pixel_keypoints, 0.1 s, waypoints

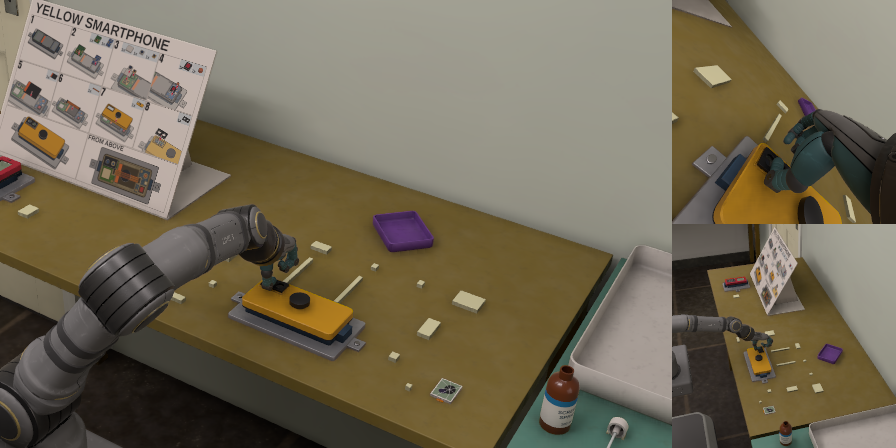R -92 90 1634, 2 77 63, 51 -55 66, 14, tips 14 20 90, 14 58 91, 5 37 62. Base. Camera 991, 6 -85 -53

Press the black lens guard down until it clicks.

R441500502437594501450573503t500500501i500500501m500500499 B499500500
